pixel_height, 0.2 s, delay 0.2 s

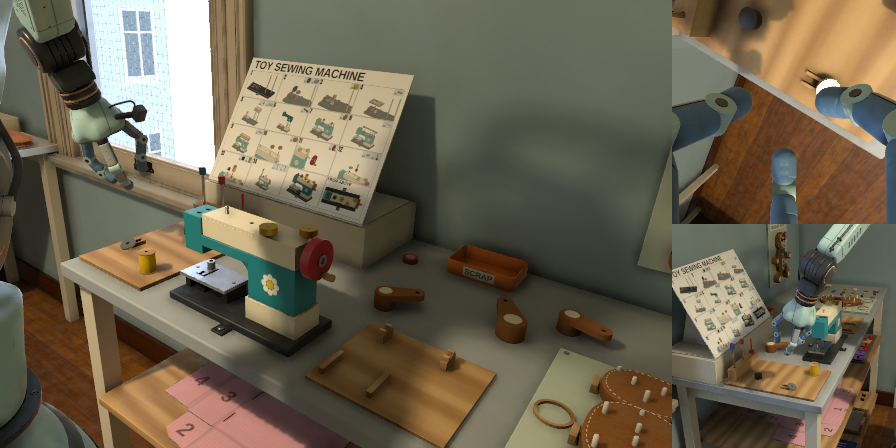R -379 289 935, 27 92 27, -61 38 -70, 47, tips 0 -31 147, 27 15 147, -27 16 146. Base. Camera 435, 2 37 93, 100 -5 0

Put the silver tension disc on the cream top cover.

R129215064504489499501t500500500i500500500m499500500 B500500500
